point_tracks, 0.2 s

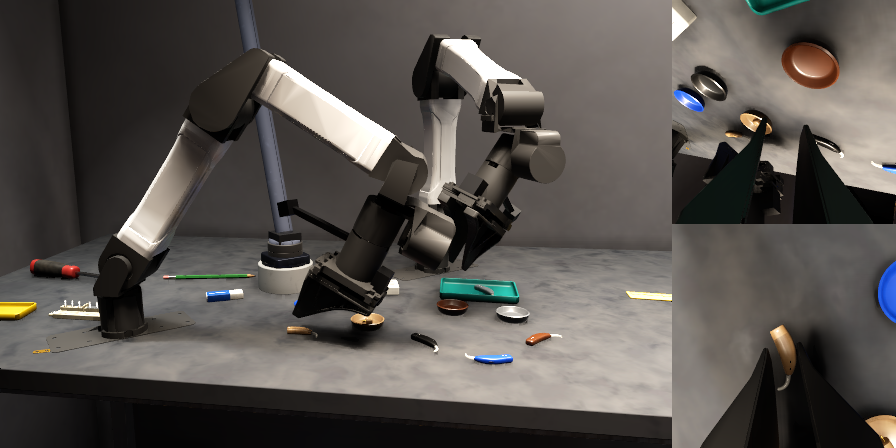R -49 119 826, -41 85 32, 34 -18 92, 19. L 196 56 909, -54 84 3, 61 41 -68, 24. Camera 321, 0 -98 -20
0: (335.3, 235.1, 0.788)
1: (295.6, 310.5, 0.808)
2: (306.4, 302.0, 0.844)
10: (501.7, 194.6, 0.905)
11: (470.5, 265.2, 0.894)
12: (449.5, 252.5, 0.924)

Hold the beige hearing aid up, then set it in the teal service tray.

0: (335.3, 235.1, 0.788)
1: (295.5, 310.5, 0.808)
2: (306.3, 302.0, 0.844)
10: (501.9, 196.2, 0.900)
11: (465.8, 264.3, 0.884)
12: (446.7, 252.1, 0.918)
